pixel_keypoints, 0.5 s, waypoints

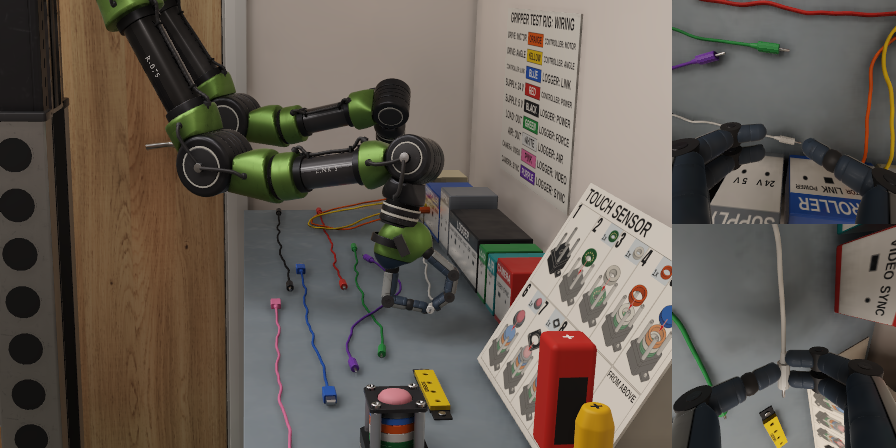R 150 134 1498, 42 91 5, 90 -41 -11, 4, tips 0 -12 126, 12 10 130, -12 10 129. L 124 -33 2042, 9 98 20, -8 -20 98, 34, tips 0 26 130, 12 -25 131, -12 -25 131. Base. Camera 527, 1 -97 -23

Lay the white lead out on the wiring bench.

R567526491591637490603631490t500509495i500492495m500490495 L553390500556471502560478499t500500500i500500500m500500500 B500500500
